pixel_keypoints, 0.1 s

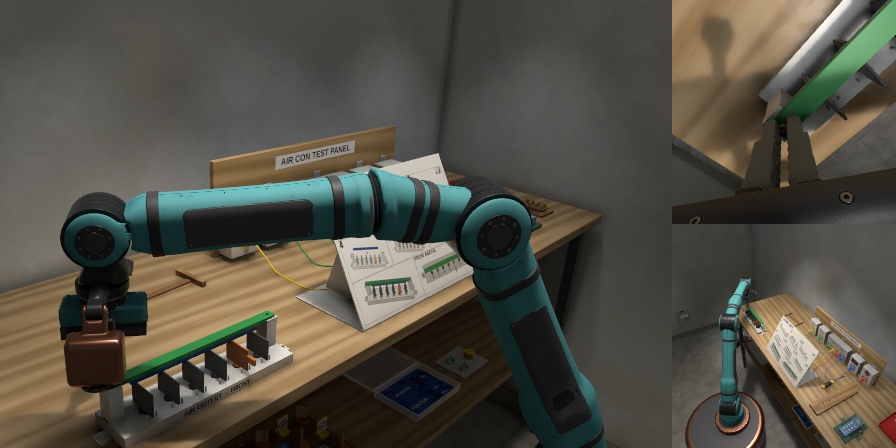R -326 216 926, -6 93 36, 97 -2 23, 8. Base. Camera 649, 6 -93 -36

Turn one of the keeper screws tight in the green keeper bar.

R270611501269720507281725494 B500500500
